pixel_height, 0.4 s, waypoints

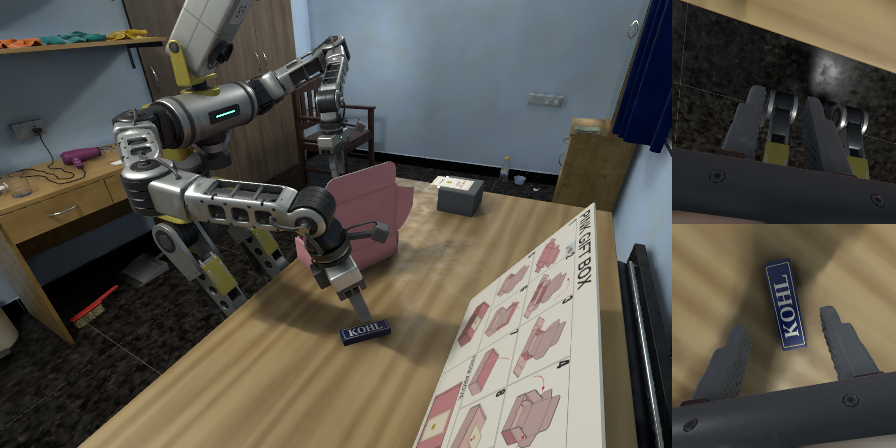R 14 439 483, 30 95 9, 27 0 -96, 56. L -16 396 1021, 8 100 -4, -45 0 -89, 30. Base. Camera 528, -3 49 87, 100 6 0

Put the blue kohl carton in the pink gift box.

R357303082500500500500 L337171131500500500500 B500500500
